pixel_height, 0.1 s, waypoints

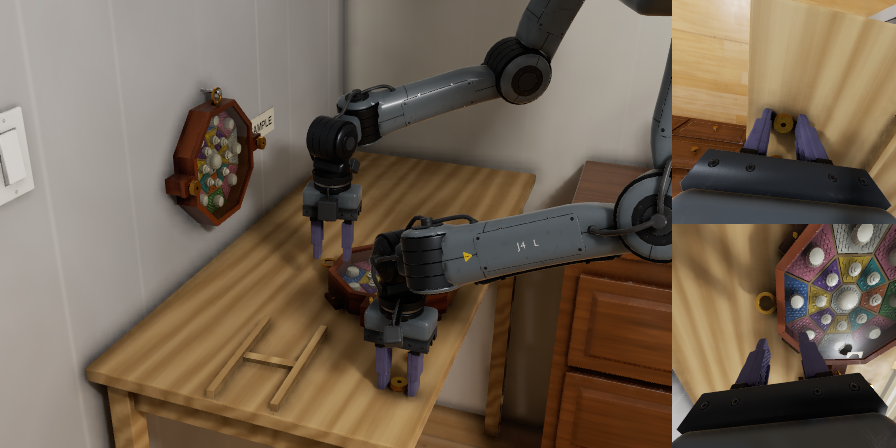R -6 636 1278, 0 100 0, 98 0 -21, 42. L 93 704 983, 0 100 0, -93 0 38, 35. Base. Camera 719, 0 42 91, 100 0 0

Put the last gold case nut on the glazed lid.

R331250082500499500500 L398380016500500500465 B501500500
